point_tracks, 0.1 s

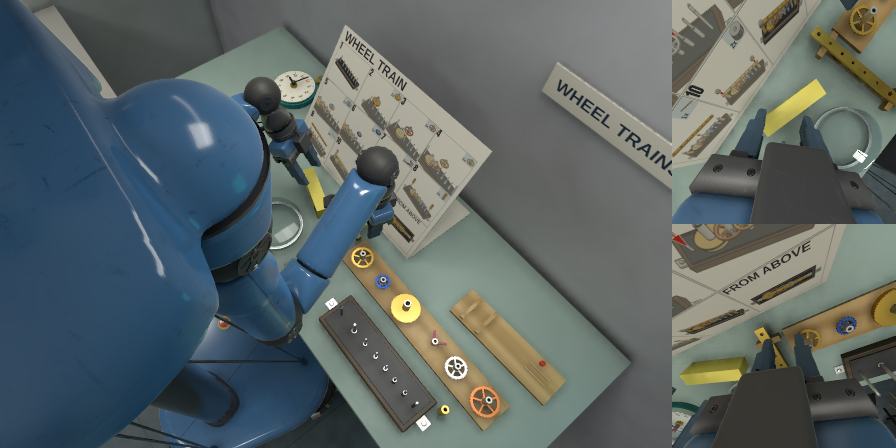R 76 4 988, 1 47 88, 38 81 -44, 30. L -66 -127 1057, 37 59 71, -46 79 -41, 50. Base. Camera 955, -1 -47 -88
0: (372.8, 196.4, 0.882)
1: (364.7, 215.6, 0.999)
2: (373.9, 233.8, 0.977)
10: (284.6, 132.7, 0.972)
11: (300.1, 180.8, 1.043)
12: (314.3, 159.3, 1.072)
base: (0.000, 0.000, 0.000)

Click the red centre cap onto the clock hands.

0: (375.7, 198.5, 0.880)
1: (367.2, 217.4, 0.997)
2: (376.5, 235.7, 0.975)
10: (284.6, 132.7, 0.972)
11: (300.2, 180.8, 1.043)
12: (314.3, 159.3, 1.072)
